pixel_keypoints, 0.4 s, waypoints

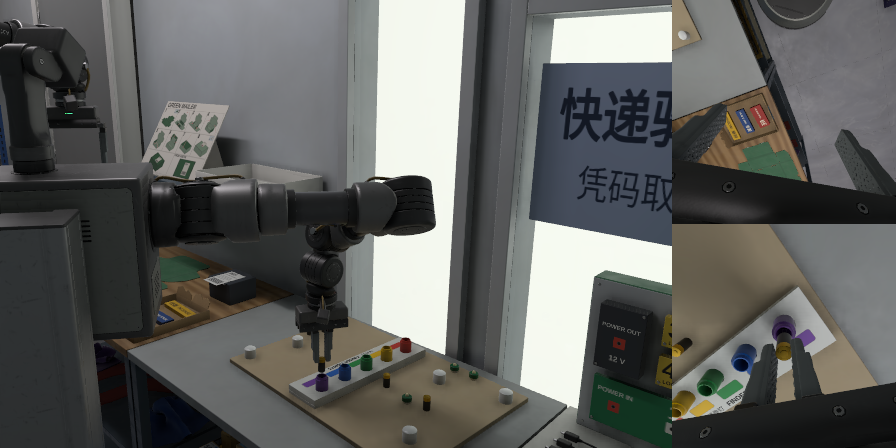R -32 299 1321, 0 97 25, -96 7 -28, 15. L -599 -149 1345, -1 97 25, -98 4 -19, 110. Base. Camera 737, 0 -97 -25

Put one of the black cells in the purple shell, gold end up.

R486634504491706503479708505 L236324500 B500500500
